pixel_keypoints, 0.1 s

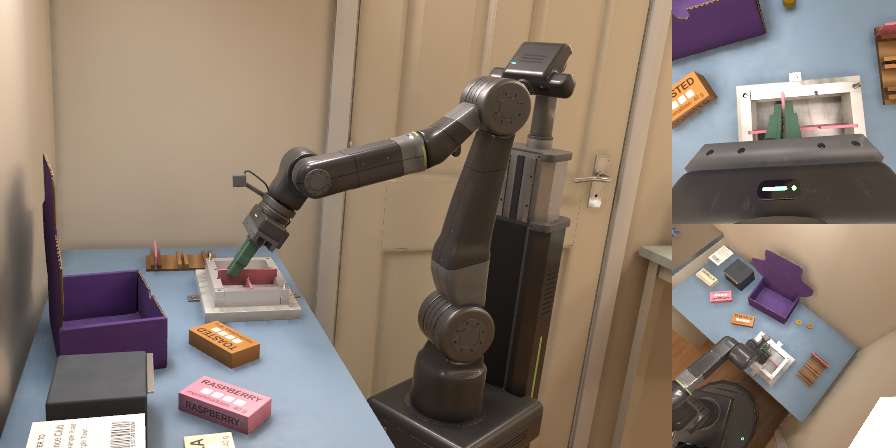R -187 84 1240, -57 82 7, -27 -27 92, 3. Base. Camera 487, 7 -96 -26

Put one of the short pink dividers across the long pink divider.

R434487500399569503397565498 B500500500
